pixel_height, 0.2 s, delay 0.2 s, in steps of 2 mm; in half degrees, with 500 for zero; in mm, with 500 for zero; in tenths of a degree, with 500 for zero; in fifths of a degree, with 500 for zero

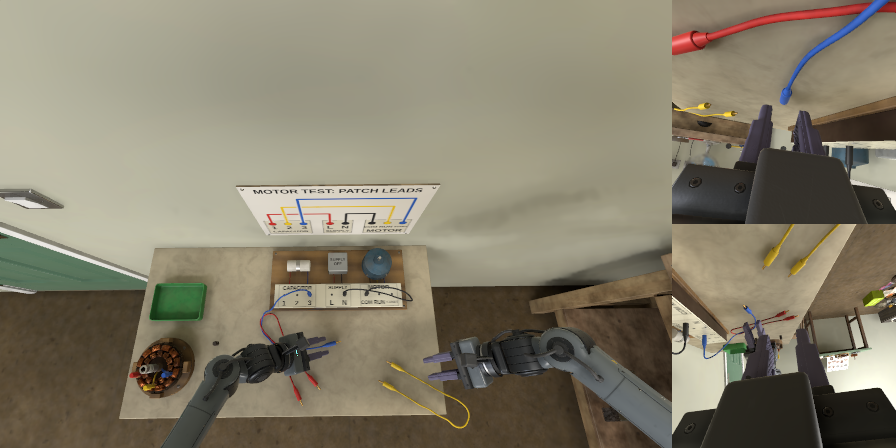R 231 819 -50, -70 70 -16, 22 0 -97, 26. L -42 940 -3, 69 70 17, -24 0 97, 26. Base. Head 0 69. Camera 1806, 0 93 36, 100 0 0

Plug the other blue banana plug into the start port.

R432367494 L327344421500499501500 B500500500 E500500
